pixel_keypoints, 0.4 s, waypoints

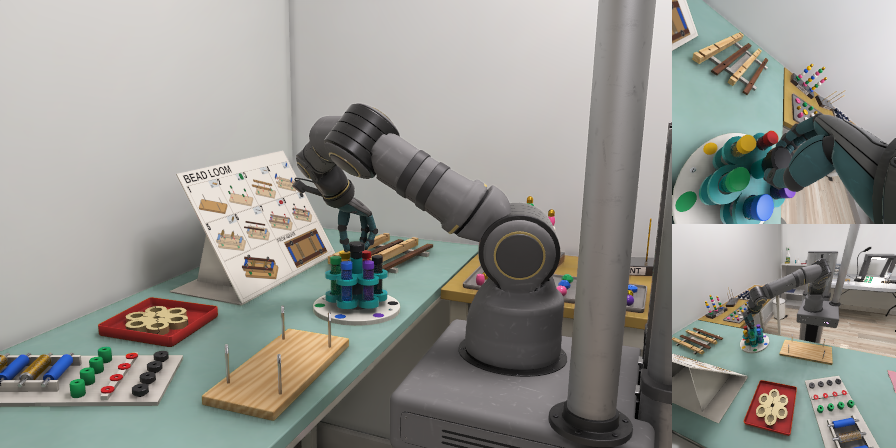R 40 43 1370, -1 97 24, 81 -14 58, 29, tips 12 18 104, 18 59 105, 4 60 105. Base. Camera 501, -1 -97 -23

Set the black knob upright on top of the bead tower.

R520447500512531512527532488t501516496i499491498m500495498 B500500500
